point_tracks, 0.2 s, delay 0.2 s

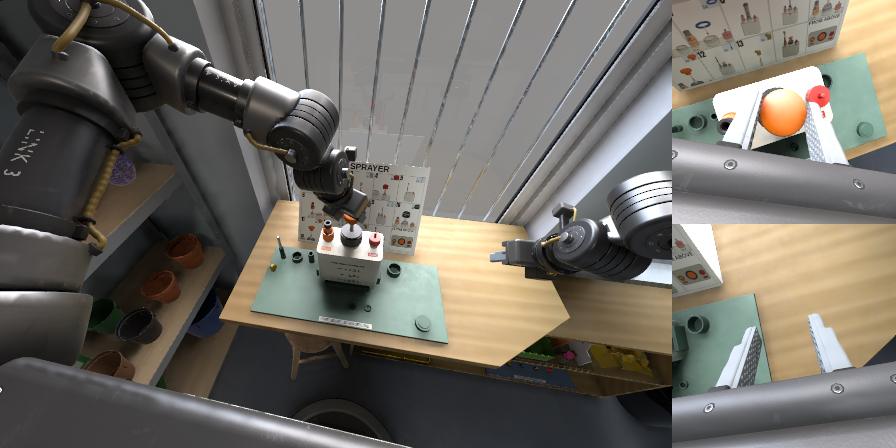R 397 81 544, 8 22 97, 99 12 -11, 48. L 42 -26 578, 31 30 90, 78 45 -42, 42. Base. Camera 686, 0 -68 -73
0: (548.5, 253.6, 0.427)
1: (491.5, 256.3, 0.548)
2: (522.9, 260.3, 0.540)
10: (337.1, 192.1, 0.470)
11: (362.6, 218.2, 0.565)
12: (341.9, 207.1, 0.591)
base: (0.000, 0.000, 0.000)

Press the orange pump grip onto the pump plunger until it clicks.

0: (548.4, 253.6, 0.428)
1: (491.5, 256.3, 0.548)
2: (522.8, 260.2, 0.541)
10: (337.0, 193.0, 0.474)
11: (360.7, 217.9, 0.571)
12: (343.4, 208.6, 0.593)
